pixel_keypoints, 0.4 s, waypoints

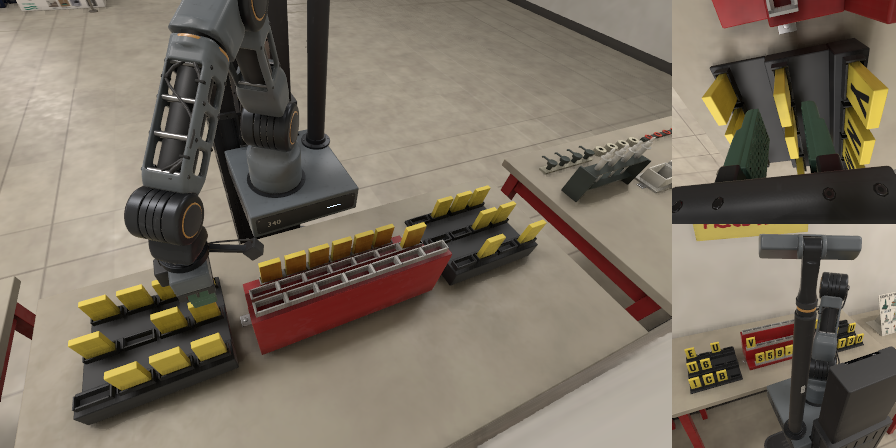R -232 112 566, -6 65 75, 39 71 -59, 32. Base. Camera 658, 6 -65 -76

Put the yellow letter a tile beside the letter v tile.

R296566489323604491325643490
